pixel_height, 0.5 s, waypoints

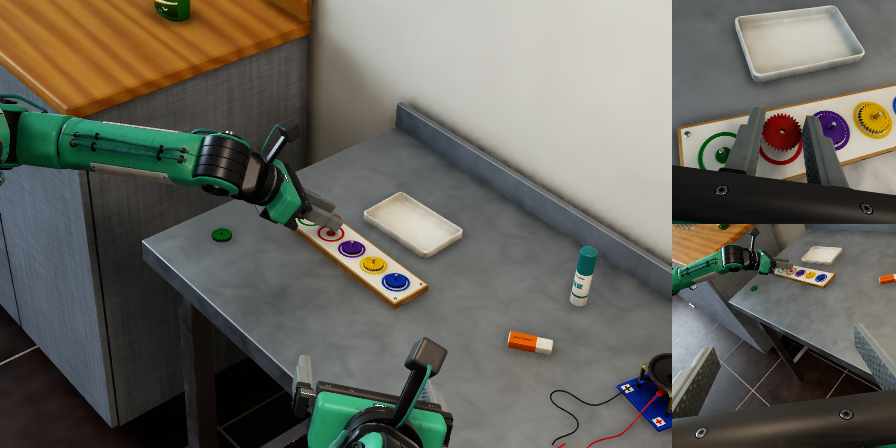R 53 759 746, -5 37 93, 98 20 -3, 110. L 25 1045 1384, 76 60 25, 30 1 -95, 31. Camera 1093, 2 61 79, 100 -3 0

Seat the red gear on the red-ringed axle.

R365381334500500500500 L329217042500500500491
